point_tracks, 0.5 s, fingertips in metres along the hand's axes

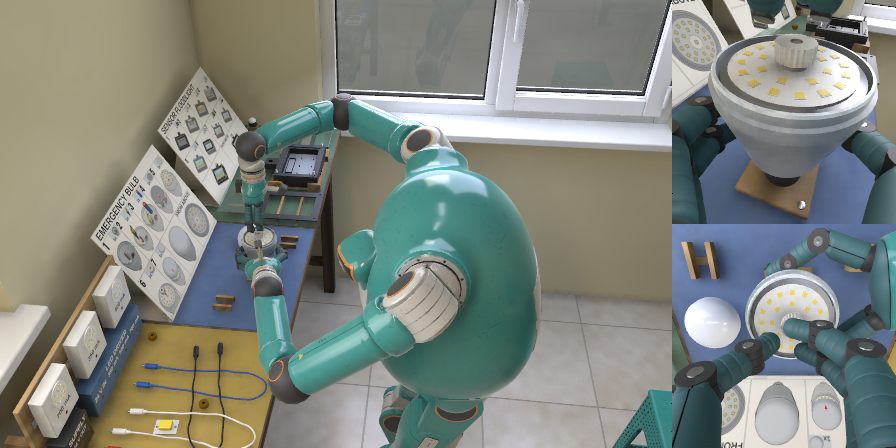R -202 -1 1746, 0 78 63, -8 63 -77, 6, tips 0 -12 143, 12 8 145, -12 16 147. L -202 71 1792, -19 -37 91, 98 -15 14, 70, tips 0 47 145, 12 -41 146, -12 -38 146. Base. Camera 1244, -2 -79 -62
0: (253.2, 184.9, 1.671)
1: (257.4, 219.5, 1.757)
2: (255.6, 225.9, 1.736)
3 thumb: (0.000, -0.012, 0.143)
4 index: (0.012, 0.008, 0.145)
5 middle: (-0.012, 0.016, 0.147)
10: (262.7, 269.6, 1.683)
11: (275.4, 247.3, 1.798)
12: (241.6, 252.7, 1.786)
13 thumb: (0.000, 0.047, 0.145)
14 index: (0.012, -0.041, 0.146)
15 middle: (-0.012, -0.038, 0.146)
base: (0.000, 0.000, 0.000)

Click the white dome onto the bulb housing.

0: (259.8, 165.6, 1.713)
1: (242.5, 189.6, 1.814)
2: (261.0, 212.8, 1.765)
3 thumb: (0.000, -0.051, 0.146)
4 index: (0.012, 0.048, 0.146)
5 middle: (-0.012, 0.049, 0.147)
10: (263.0, 269.8, 1.682)
11: (272.8, 247.8, 1.796)
12: (244.6, 252.2, 1.786)
13 thumb: (0.000, 0.030, 0.144)
14 index: (0.012, -0.024, 0.144)
15 middle: (-0.012, -0.026, 0.145)
